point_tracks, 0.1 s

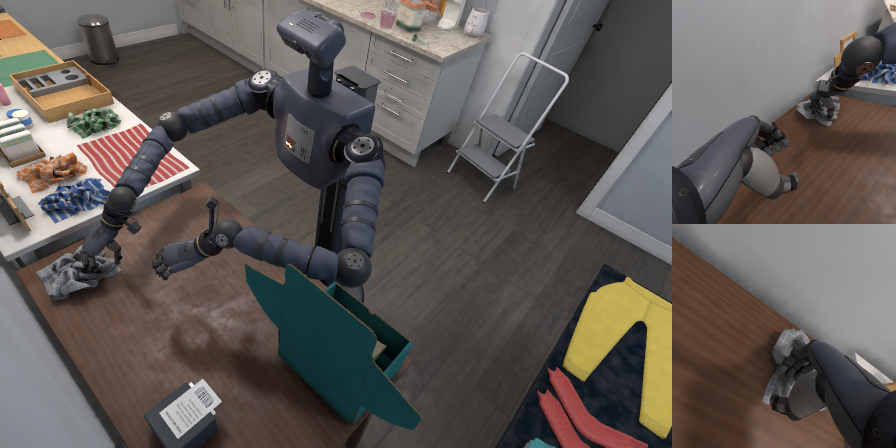R -685 124 1206, -8 72 69, -71 45 -54, 34, tips 15 22 124, 21 71 126, 4 71 125, -13 72 121, -28 74 109. L -432 105 1080, -38 45 81, 88 -8 46, 41, tips 15 -19 124, 21 -75 125, 4 -75 125, -12 -76 121, -28 -78 109. Base. Camera 1057, 11 -70 -71
0: (94.1, 236.7, 1.123)
1: (116.6, 259.8, 1.220)
2: (98.3, 268.9, 1.191)
3: (0.015, 0.022, 0.124)
4: (0.021, 0.071, 0.126)
5: (0.004, 0.071, 0.125)
6: (-0.013, 0.072, 0.121)
7: (-0.028, 0.074, 0.109)
10: (178.0, 243.9, 0.983)
11: (186.9, 260.5, 1.094)
12: (162.8, 263.3, 1.066)
13: (0.015, -0.019, 0.124)
14: (0.021, -0.075, 0.125)
15: (0.004, -0.075, 0.125)
16: (-0.012, -0.076, 0.121)
17: (-0.028, -0.078, 0.109)
base: (0.000, 0.000, 0.000)

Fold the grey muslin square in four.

0: (94.9, 239.0, 1.130)
1: (117.1, 261.8, 1.228)
2: (98.7, 270.6, 1.199)
4: (0.021, 0.072, 0.126)
10: (177.9, 243.9, 0.983)
11: (186.9, 260.5, 1.094)
12: (162.7, 263.3, 1.066)
17: (-0.028, -0.077, 0.109)
